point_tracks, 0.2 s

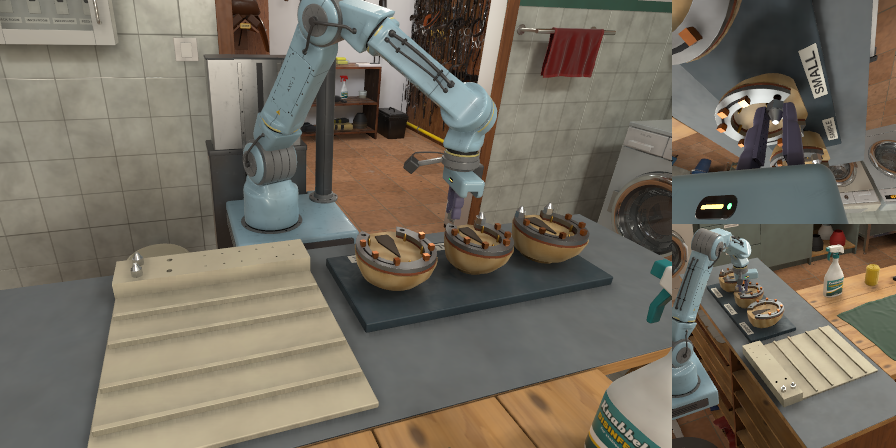R 233 -31 886, -4 90 44, -11 -44 89, 17. Base. Camera 486, 3 -90 -44
0: (461.2, 149.2, 0.833)
1: (454.4, 211.2, 0.869)
2: (448.2, 203.7, 0.902)
base: (0.000, 0.000, 0.000)

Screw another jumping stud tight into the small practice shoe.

0: (460.9, 150.2, 0.834)
1: (452.8, 210.3, 0.878)
2: (449.4, 206.2, 0.896)
